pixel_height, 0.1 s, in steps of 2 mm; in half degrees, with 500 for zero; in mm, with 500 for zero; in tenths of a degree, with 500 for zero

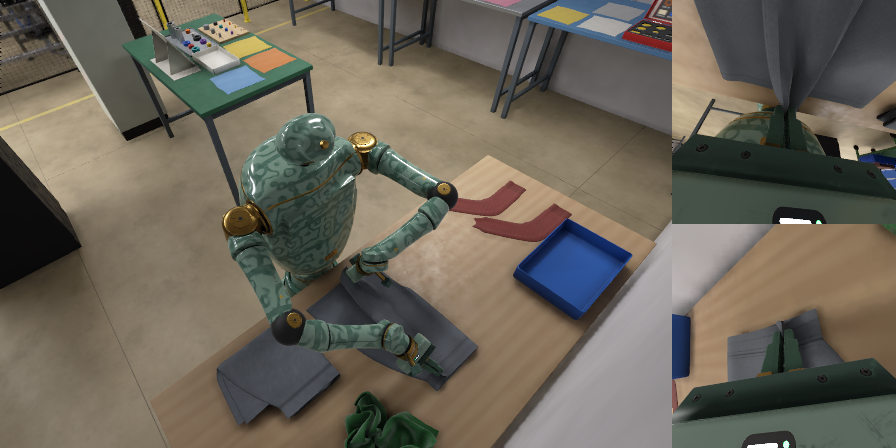R 230 1144 408, 70 68 -23, -65 46 -61, 4. L -9 1078 718, -32 88 36, -75 0 -66, 4. Base. Camera 1975, -5 75 66, 100 6 0

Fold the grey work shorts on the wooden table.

R435370415500500500498 L352273448500500500498 B500500500
